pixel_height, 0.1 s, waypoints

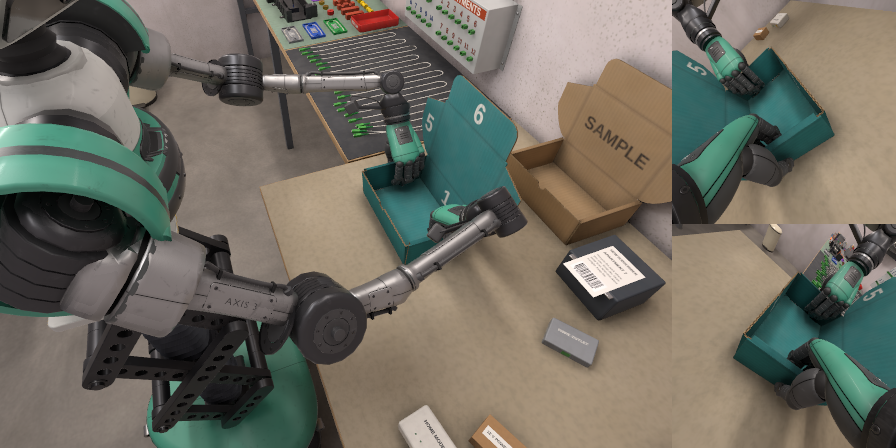R 197 666 491, 2 100 -6, -34 7 94, 4, tips 15 38 123, 21 57 124, 4 57 123, -12 57 121, -28 58 109. L 121 665 709, -3 100 7, -33 -8 94, 4, tips 16 -38 123, 21 -57 123, 4 -58 124, -13 -58 122, -27 -59 109. Base. Camera 693, -3 76 65, 100 4 0

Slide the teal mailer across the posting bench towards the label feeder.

R439247029501500500496t501521491i499488495m500494497r501497499l500500500 L393176030500500499496t503477490i499509497m500505498r501504498l500499500 B510498501
